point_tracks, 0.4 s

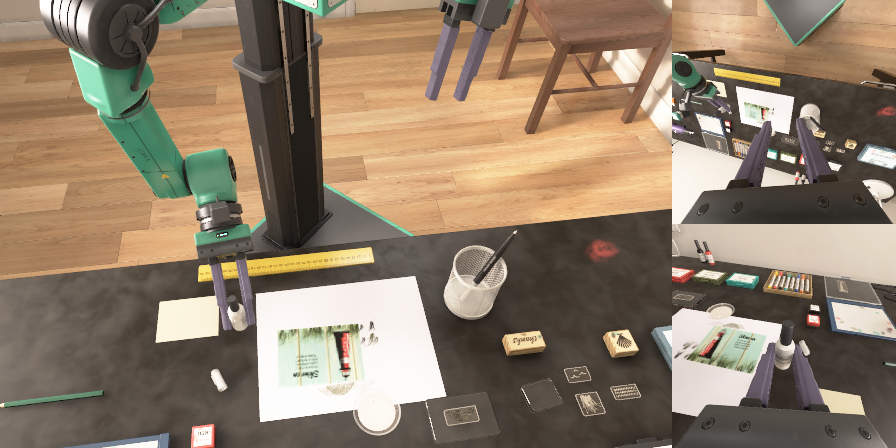R -146 143 762, 20 97 -11, -97 18 -13, 23. L 154 -184 702, -19 79 59, 92 -7 38, 36. Camera 763, -1 -61 -79
0: (223.5, 240.0, 0.774)
1: (251.7, 315.5, 0.765)
2: (223.3, 321.4, 0.759)
10: (477.0, -1.4, 0.631)
11: (463.1, 90.2, 0.713)
12: (429.3, 89.0, 0.691)

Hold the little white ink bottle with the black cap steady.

0: (251.5, 221.9, 0.784)
1: (298.6, 284.6, 0.789)
2: (279.3, 295.9, 0.777)
10: (436.8, 65.9, 0.686)
11: (420.0, 154.3, 0.733)
12: (384.1, 141.0, 0.728)
